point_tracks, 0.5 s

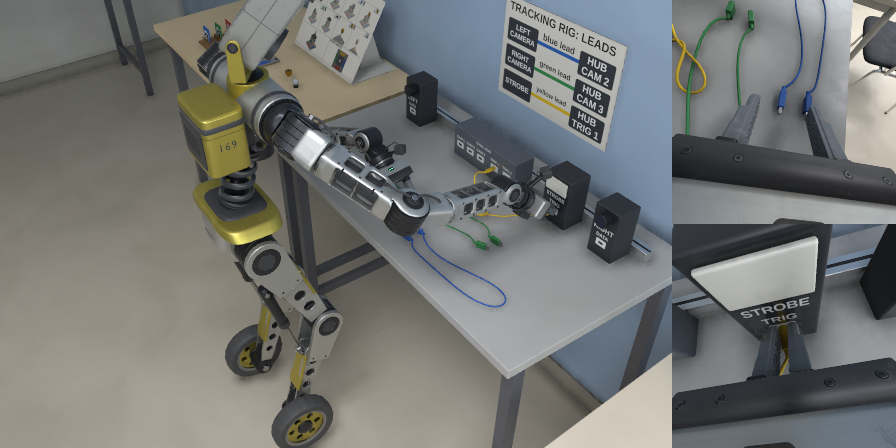R 549 -39 1836, 71 20 68, 51 52 -69, 10. L 190 -45 1869, 50 86 -12, -81 41 -42, 54. Base. Camera 1226, -6 -77 -64
0: (523.4, 197.4, 1.755)
1: (543.9, 204.8, 1.846)
2: (552.3, 210.7, 1.826)
10: (384.1, 167.2, 1.883)
11: (396.6, 211.7, 1.853)
12: (418.1, 200.3, 1.885)
base: (0.000, 0.000, 0.000)

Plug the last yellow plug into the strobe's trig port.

0: (522.5, 197.4, 1.753)
1: (541.3, 203.6, 1.849)
2: (553.3, 212.0, 1.820)
10: (387.2, 175.0, 1.887)
11: (404.1, 217.2, 1.863)
12: (416.9, 210.4, 1.882)
base: (0.000, 0.000, 0.001)
